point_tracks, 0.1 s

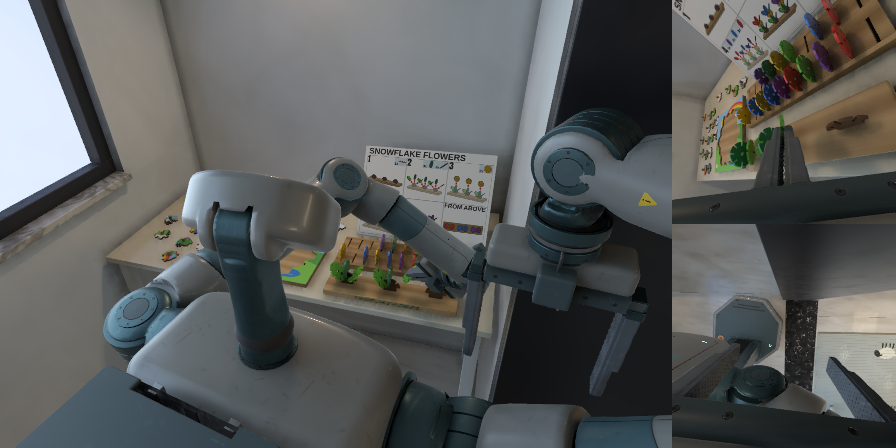R 228 160 514, 5 84 54, 89 20 -40, 128. L 204 133 1161, -34 11 93, 71 68 18, 3. Base. Camera 845, -5 -84 -54
0: (551.2, 280.6, 0.450)
1: (465.4, 340.1, 0.544)
2: (601.1, 381.1, 0.484)
10: (437.3, 272.9, 1.049)
11: (414.9, 276.1, 1.163)
12: (408.9, 270.3, 1.159)
base: (0.000, 0.000, 0.000)

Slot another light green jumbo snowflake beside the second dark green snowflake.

0: (551.4, 280.6, 0.450)
1: (465.6, 340.3, 0.543)
2: (601.3, 381.3, 0.484)
10: (435.6, 274.0, 1.052)
11: (413.1, 276.8, 1.166)
12: (407.9, 271.7, 1.162)
